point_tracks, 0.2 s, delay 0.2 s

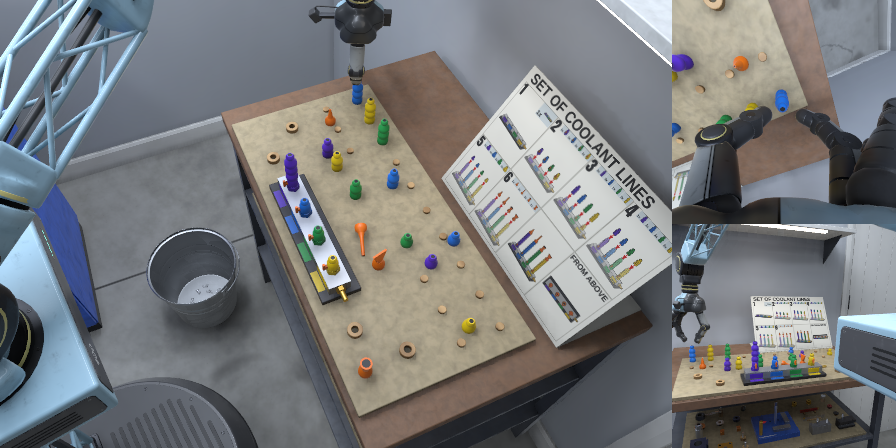R 47 -352 1249, 0 51 86, 7 -85 51, 32, tips 0 -29 176, 30 125 157, 0 26 178, -30 125 157. Base. Camera 957, 0 -56 -83
0: (358.1, 21.8, 1.146)
1: (355.4, 74.2, 1.236)
2: (356.6, 57.8, 1.262)
3: (0.000, -0.029, 0.176)
4: (0.030, 0.125, 0.157)
5: (0.000, 0.026, 0.178)
6: (-0.030, 0.125, 0.157)
base: (0.000, 0.000, 0.000)

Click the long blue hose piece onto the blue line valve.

0: (358.5, 24.7, 1.152)
1: (355.9, 76.3, 1.242)
2: (357.0, 59.7, 1.268)
3: (0.000, -0.028, 0.176)
4: (0.030, 0.124, 0.158)
6: (-0.030, 0.124, 0.158)
